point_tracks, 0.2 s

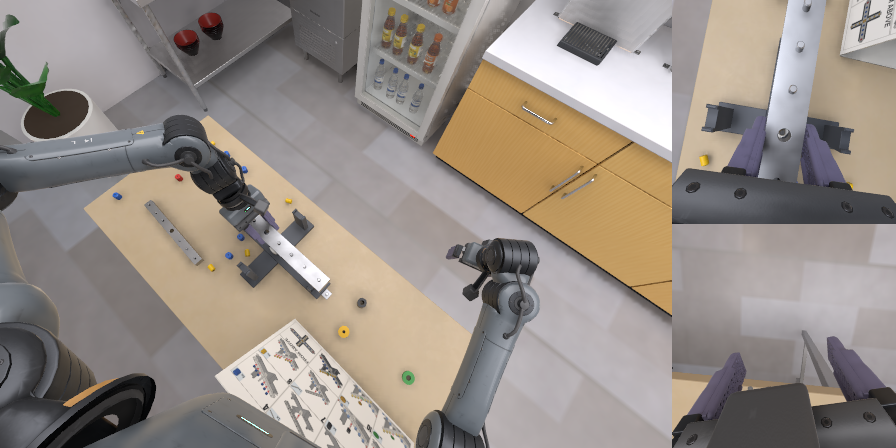R 351 101 736, 9 18 98, 90 41 -16, 94. L -178 19 713, 32 59 74, -67 70 -27, 40. Base. Head 26 69. Camera 1686, 0 -36 -93
0: (489.2, 259.1, 0.619)
1: (447.8, 252.2, 0.745)
2: (490.0, 271.1, 0.727)
10: (237.8, 200.1, 0.623)
11: (256.2, 239.0, 0.705)
12: (273.5, 222.5, 0.721)
base: (0.000, 0.000, 0.000)
head: (0.456, 1.200)

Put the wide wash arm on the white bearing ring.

0: (489.2, 259.0, 0.618)
1: (447.8, 252.1, 0.745)
2: (490.1, 271.0, 0.727)
10: (239.4, 202.3, 0.635)
11: (258.8, 239.0, 0.718)
12: (272.9, 225.4, 0.731)
